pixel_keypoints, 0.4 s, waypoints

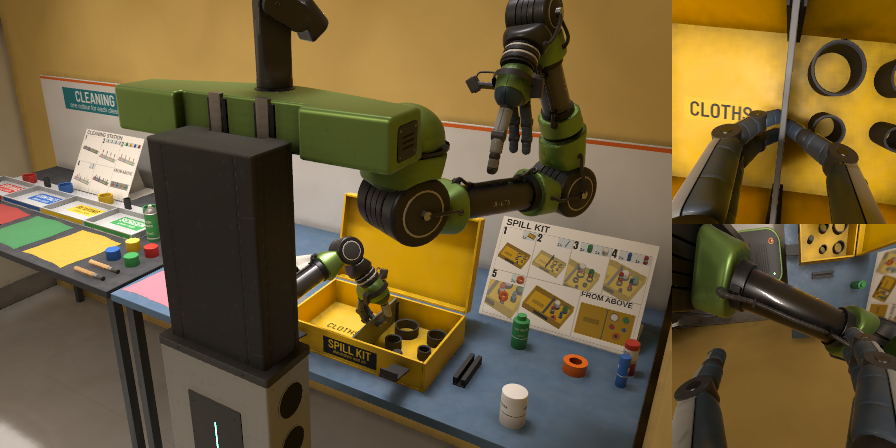R 295 -119 1022, 1 93 37, 54 -32 78, 126, tips 0 -75 146, 12 74 147, -12 74 147. L 107 264 1606, 10 79 60, 85 25 -46, 0, tips 0 8 145, 12 -9 146, -12 -9 146. Base. Camera 1736, -1 -93 -38

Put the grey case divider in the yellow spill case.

R676290501 L536600502541649502535646502t500473483i500523488m500524487 B500500500
